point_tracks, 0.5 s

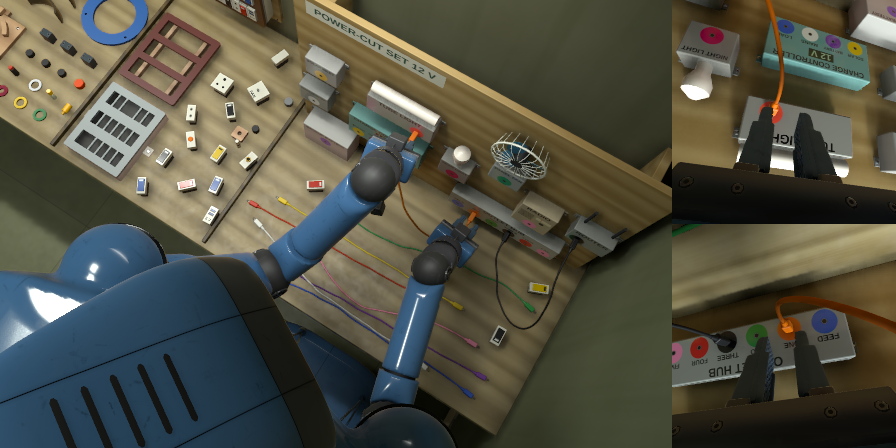R 298 6 1464, 48 -38 79, -77 -61 18, 24. L 128 -156 1269, 30 -37 88, -90 -42 13, 24. Base. Camera 1530, -1 -27 -96
0: (447.6, 247.3, 1.370)
1: (473.4, 231.5, 1.461)
2: (457.8, 219.8, 1.468)
10: (386.2, 161.4, 1.163)
11: (389.8, 139.7, 1.272)
12: (410.0, 148.7, 1.266)
base: (0.000, 0.000, 0.000)

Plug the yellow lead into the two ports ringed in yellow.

0: (438.1, 249.9, 1.358)
1: (470.8, 246.8, 1.443)
2: (460.1, 230.6, 1.453)
10: (363.0, 178.9, 1.197)
11: (353.9, 155.5, 1.305)
12: (375.6, 157.5, 1.303)
